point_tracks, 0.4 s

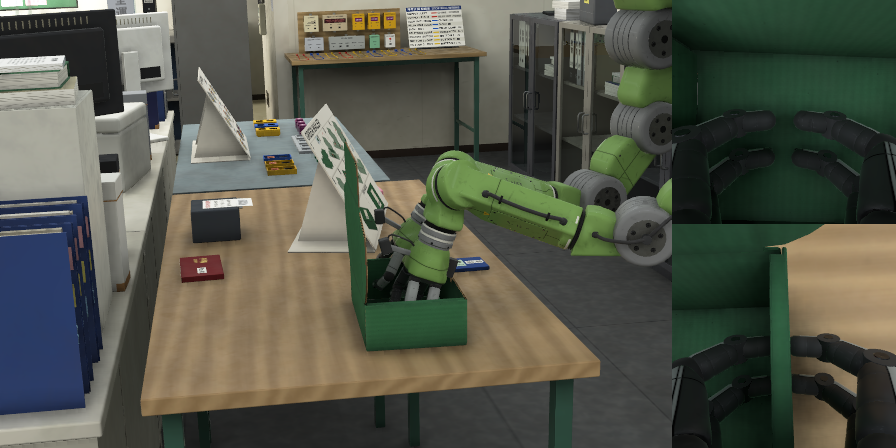R 83 126 1804, -51 84 19, -7 -26 96, 7, tips 19 -12 128, 18 10 127, -18 11 128, -18 -13 127. L 116 171 1656, -32 92 22, -9 -26 96, 13, tips 19 15 131, 18 -14 130, -18 -15 131, -18 15 131. Base. Camera 605, -4 -97 -26
0: (414.1, 236.8, 1.781)
1: (380.9, 293.5, 1.791)
2: (379.2, 288.8, 1.817)
3: (0.019, -0.012, 0.128)
4: (0.018, 0.010, 0.127)
5: (-0.018, 0.011, 0.128)
6: (-0.018, -0.013, 0.127)
10: (427.1, 258.8, 1.630)
11: (401.6, 320.0, 1.672)
12: (404.7, 327.0, 1.640)
13: (0.019, 0.015, 0.131)
14: (0.018, -0.014, 0.130)
15: (-0.018, -0.015, 0.131)
16: (-0.018, 0.015, 0.131)
base: (0.000, 0.000, 0.000)

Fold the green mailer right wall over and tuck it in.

0: (412.5, 231.7, 1.777)
1: (378.4, 288.6, 1.782)
2: (376.3, 282.7, 1.815)
3: (0.019, -0.017, 0.128)
4: (0.018, 0.015, 0.127)
5: (-0.018, 0.015, 0.128)
6: (-0.018, -0.017, 0.128)
10: (426.9, 252.3, 1.619)
11: (401.9, 314.4, 1.660)
12: (404.9, 321.2, 1.628)
14: (0.018, -0.015, 0.130)
15: (-0.018, -0.017, 0.135)
16: (-0.018, 0.022, 0.136)
